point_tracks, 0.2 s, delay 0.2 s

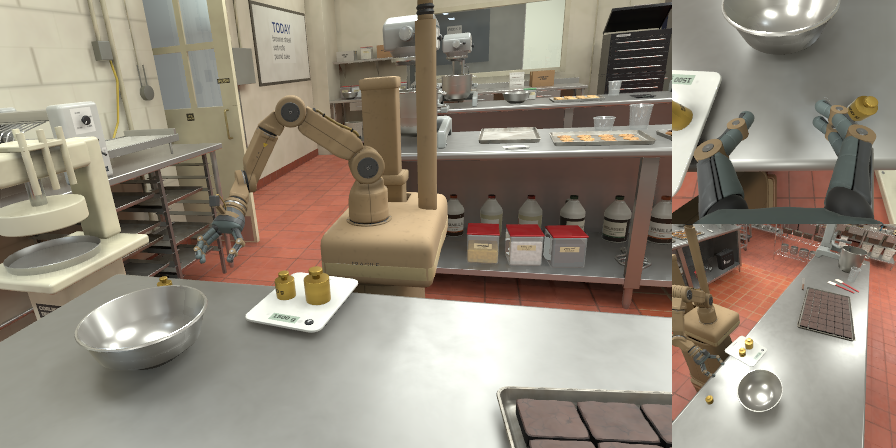R -274 75 1011, -19 81 -55, -95 -1 30, 61, tips 0 -38 122, 10 38 123, -10 37 123. Camera 464, -8 -94 -33
0: (231.3, 213.6, 1.078)
1: (230.5, 256.3, 0.999)
2: (199.4, 255.1, 1.023)
3: (0.000, -0.038, 0.122)
4: (0.010, 0.038, 0.123)
5: (-0.010, 0.037, 0.123)

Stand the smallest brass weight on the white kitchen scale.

0: (218.1, 214.6, 1.094)
1: (202.7, 257.8, 1.018)
2: (180.1, 252.2, 1.064)
3: (0.000, -0.039, 0.122)
